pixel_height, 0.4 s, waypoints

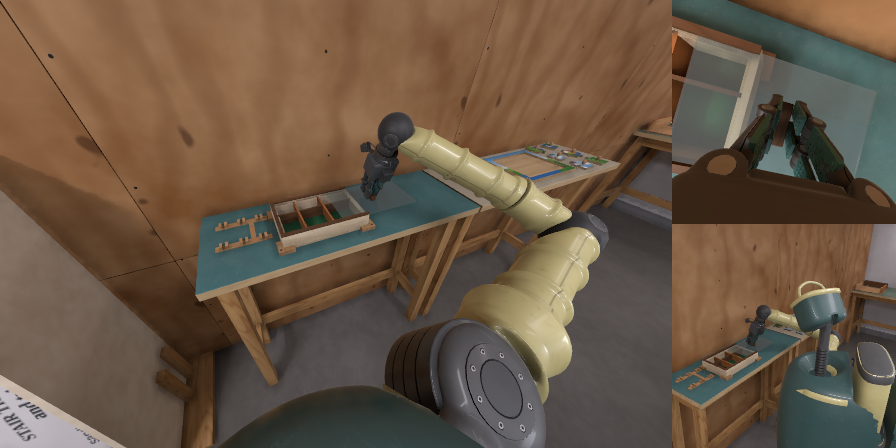R 110 381 657, -15 92 37, 92 0 39, 16. Camera 457, 0 63 78, 100 1 0

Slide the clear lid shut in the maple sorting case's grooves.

R335196077500500500484
